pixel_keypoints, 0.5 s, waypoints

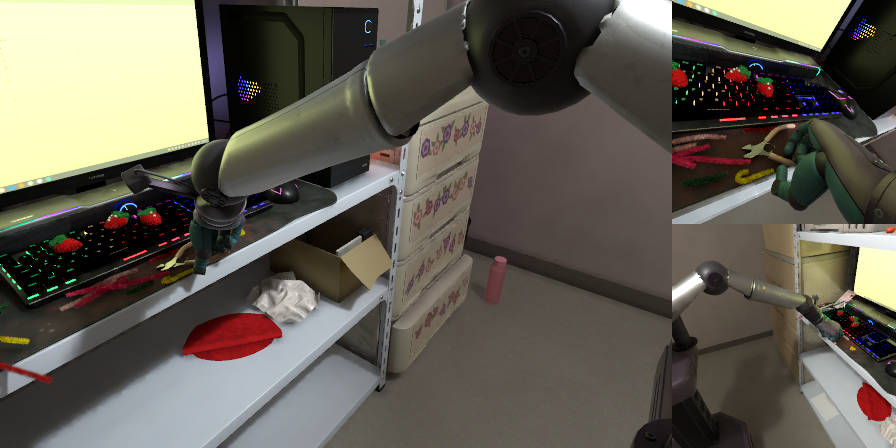R -215 65 685, -25 87 42, -18 -47 87, 8, tips 18 31 106, 18 64 108, 6 44 74, -10 40 66, -21 39 60. Camera 374, 2 -89 -45

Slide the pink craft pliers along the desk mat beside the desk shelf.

R375463504365570507366557500t500500500i500500500m500500500r500500500l500500500
